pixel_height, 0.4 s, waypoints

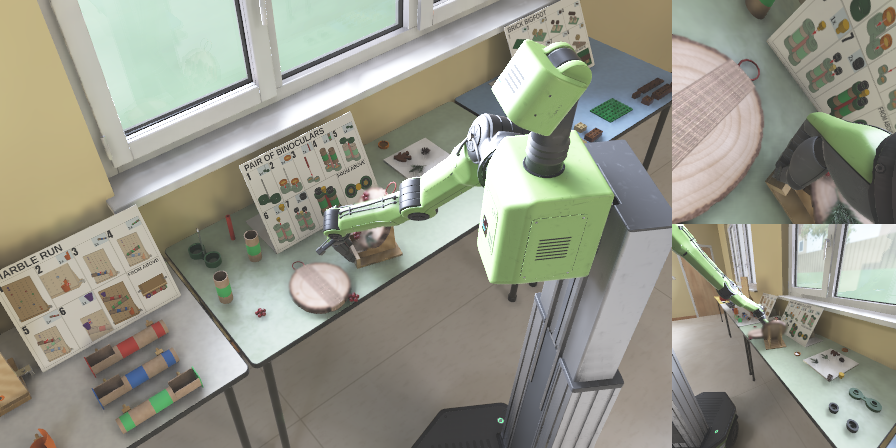R -41 1449 1324, 47 88 -8, -47 32 82, 0, tips 15 37 124, 18 49 125, 6 43 68, -10 41 61. Base. Camera 1480, -4 70 71, 100 6 0

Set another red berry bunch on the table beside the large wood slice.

R356254030502496495500t500504499i500502500m500500500r500500501 B500500500
